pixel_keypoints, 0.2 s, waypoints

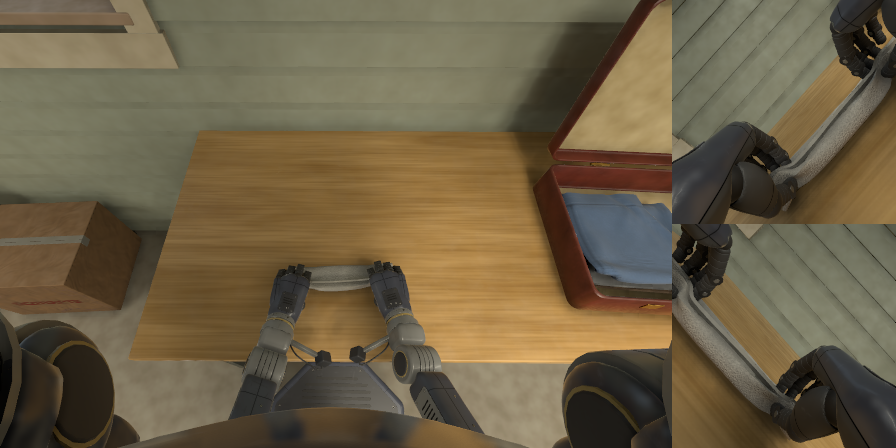R 100 138 769, 0 -6 100, -28 -96 -6, 8, tips 17 39 123, 21 62 125, 4 62 125, -13 58 121, -28 59 110. L -83 145 764, 0 -6 100, -27 96 6, 7, tips 17 -40 122, 21 -63 126, 4 -62 125, -12 -58 121, -28 -59 110. Base. Head 1 60. Camera 1561, 0 -50 -87

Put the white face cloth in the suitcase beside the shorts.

R547602501541588500538576501t499500500i500496499m500499500r500498500l500499500 L459608500464593500466581501t498502501i500506499m500502500r500502500l500501500 B500500500 E500499
